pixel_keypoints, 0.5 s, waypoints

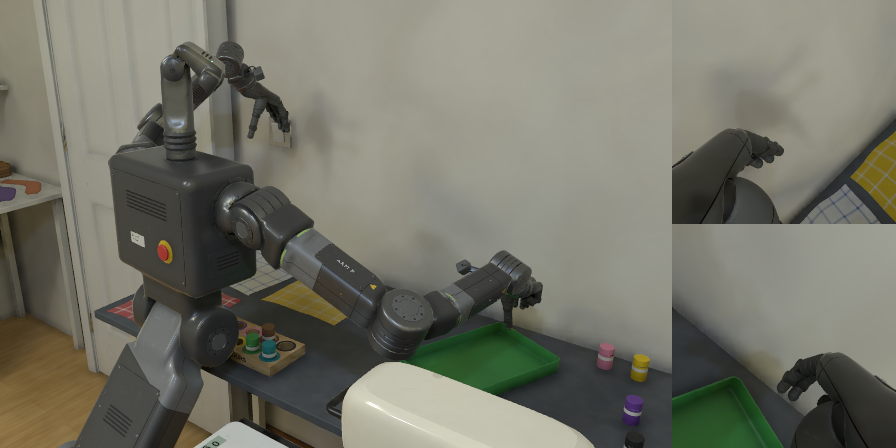R 406 203 1509, 12 84 54, 49 -52 70, 59, tips 15 10 124, 24 84 125, 6 84 125, -10 40 66, -21 39 59. L -181 -251 1786, 0 94 35, -75 23 -62, 96, tips 15 12 123, 21 -106 124, 4 -106 125, -13 -107 122, -28 -104 102. Base. Camera 831, 0 -94 -35

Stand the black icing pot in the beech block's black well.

R710586463700667464725638455t500500500i500499500m500499500r500500500l500500500 L431293500 B500500500
